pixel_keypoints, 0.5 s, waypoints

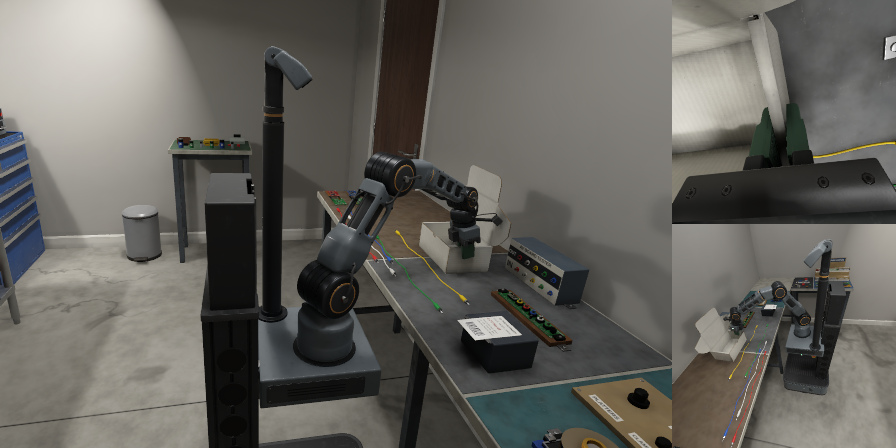R 410 91 1347, 19 90 39, 20 35 -91, 9. Base. Camera 598, 6 -94 -35

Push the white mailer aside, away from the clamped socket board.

R623477557624525551627529558 B500500500
